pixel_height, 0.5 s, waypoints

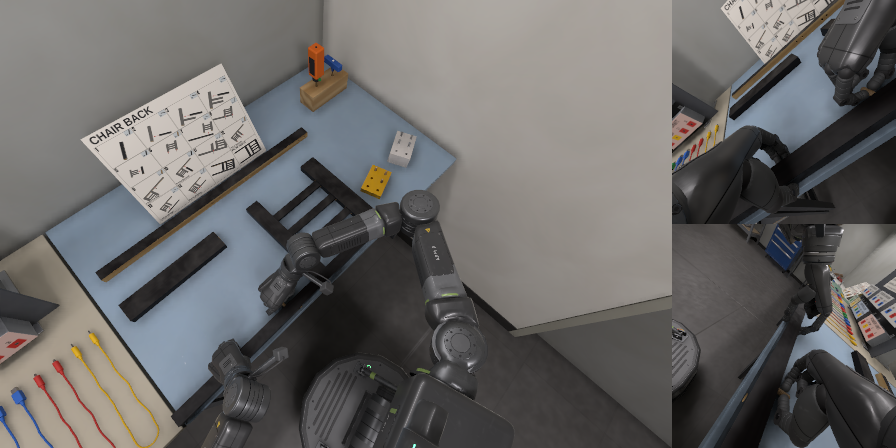R -95 926 183, -2 100 0, -69 -1 -72, 0, tips 17 36 106, 19 55 108, 6 45 62, -10 43 56, -22 42 50. L -189 915 39, 0 100 0, 71 0 -70, 29, tips 15 -23 125, 24 -67 125, 6 -67 125, -10 -43 56, -22 -42 51. Base. Camera 930, 6 90 43, 100 -7 0

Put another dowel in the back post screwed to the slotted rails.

R280302004500500500510t500494500i499510500m500499506r500498504l501498505 L239356015500500500517t500508500i500491500m500491500r500501504l500501503 B500500500
